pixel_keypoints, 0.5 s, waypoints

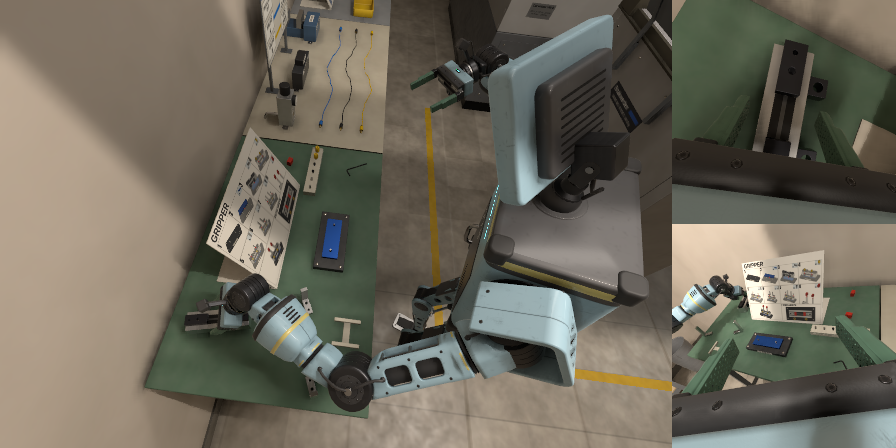R 256 -371 935, -89 45 8, -34 -76 55, 110. L -334 259 902, -62 46 64, -11 -85 52, 74. Base. Camera 984, 6 -53 -85

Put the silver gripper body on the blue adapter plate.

R624278500 L400622529384617526382666527 B500500500
